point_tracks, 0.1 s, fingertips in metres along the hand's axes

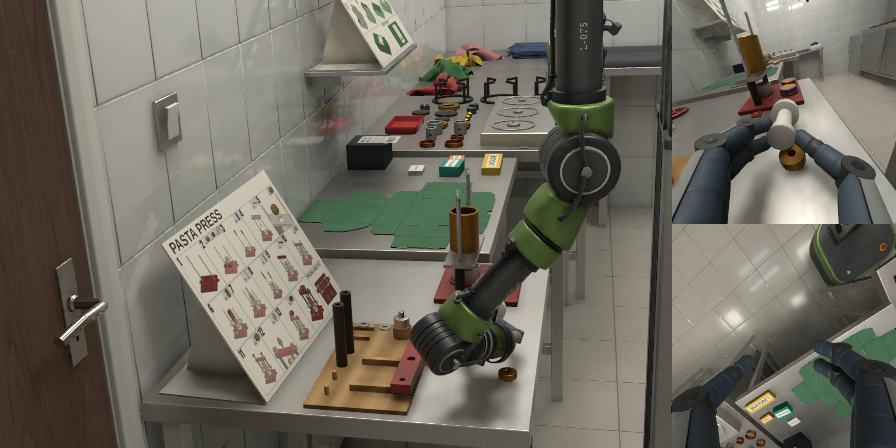R 577 -338 2171, 6 95 32, -72 26 -65, 64, tips 0 -41 145, 12 40 147, -12 40 147. L 270 169 1653, 20 -16 97, 94 30 -14, 22, tips 0 18 144, 12 -20 147, -12 -20 147. Base. Camera 1522, -7 -95 -32
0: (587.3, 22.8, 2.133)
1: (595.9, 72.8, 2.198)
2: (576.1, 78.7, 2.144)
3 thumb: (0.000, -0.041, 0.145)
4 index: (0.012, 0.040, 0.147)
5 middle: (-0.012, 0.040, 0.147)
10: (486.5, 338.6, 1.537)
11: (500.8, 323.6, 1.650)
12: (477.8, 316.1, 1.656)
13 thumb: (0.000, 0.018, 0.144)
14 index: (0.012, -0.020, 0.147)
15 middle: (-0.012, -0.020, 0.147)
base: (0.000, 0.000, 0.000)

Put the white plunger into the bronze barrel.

0: (587.5, 22.8, 2.133)
1: (596.1, 72.8, 2.198)
2: (576.2, 78.7, 2.144)
3 thumb: (0.000, -0.041, 0.146)
10: (485.3, 322.0, 1.530)
11: (496.9, 308.9, 1.644)
12: (482.0, 303.6, 1.648)
13 thumb: (0.000, -0.001, 0.136)
14 index: (0.012, -0.002, 0.141)
15 middle: (-0.012, -0.003, 0.141)
